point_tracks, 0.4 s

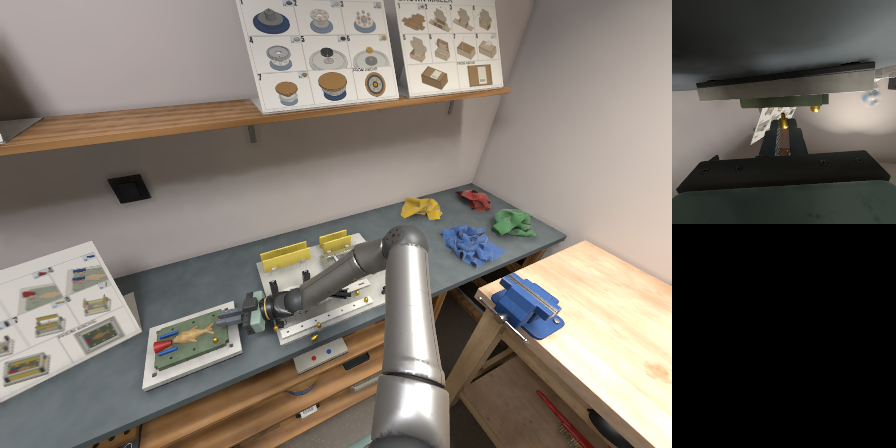R -327 273 757, -97 22 -4, 17 59 -79, 12. Base. Camera 1604, 0 -80 -60
0: (262.3, 308.6, 0.761)
1: (222.0, 313.5, 0.769)
2: (220.0, 323.4, 0.744)
base: (0.000, 0.000, 0.000)

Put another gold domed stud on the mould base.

0: (262.3, 309.4, 0.763)
1: (221.6, 315.7, 0.766)
2: (220.4, 321.8, 0.750)
